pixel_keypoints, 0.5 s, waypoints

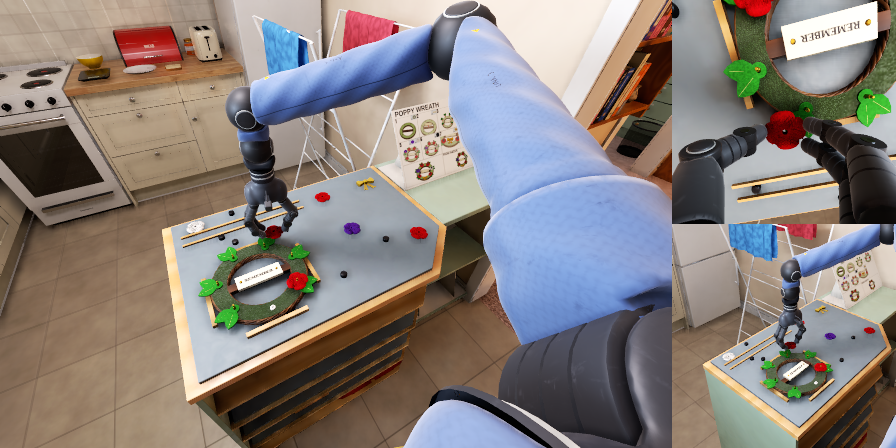R -186 11 866, 0 73 68, -98 14 -15, 45, tips 0 -34 176, 15 34 178, -15 34 178. Base. Camera 683, 0 -73 -68

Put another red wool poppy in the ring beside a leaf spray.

R424458496440505496423507498t500510497i500492498m500492498 B500500501
